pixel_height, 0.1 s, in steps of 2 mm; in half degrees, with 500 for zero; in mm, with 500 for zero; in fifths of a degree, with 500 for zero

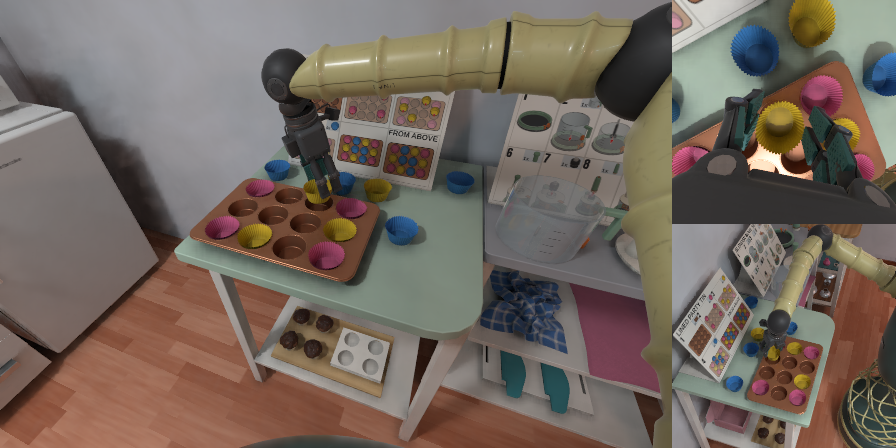R -29 375 578, 23 97 11, 43 0 -90, 61. Head 9 41. Camera 1265, 0 66 75, 100 0 0

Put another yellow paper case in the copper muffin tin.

R323185437500500500499
